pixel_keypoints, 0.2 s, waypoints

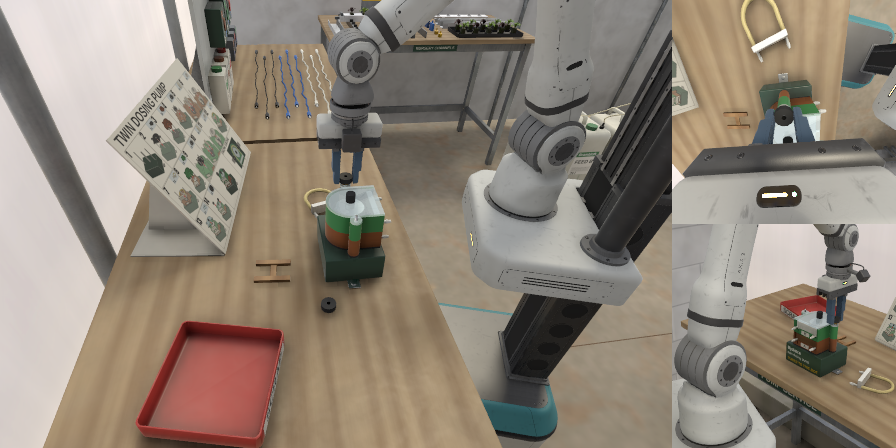R 19 -93 753, -4 76 65, 99 -5 12, 26. Base. Camera 575, 3 -77 -64

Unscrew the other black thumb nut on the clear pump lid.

R512341500501432492516423508 B500500500
